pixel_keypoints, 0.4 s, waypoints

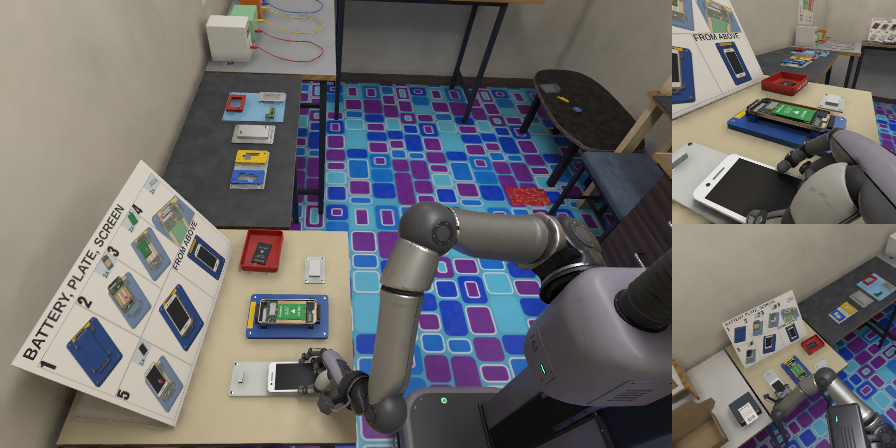R -64 294 767, -75 44 50, -3 -77 64, 27, tips 13 13 105, 13 67 105, 5 37 54, -8 34 49. Base. Camera 802, 4 -65 -76

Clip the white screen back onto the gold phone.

R514693486466732494467707481t500514498i501487498m500500499r499501498 B500500500
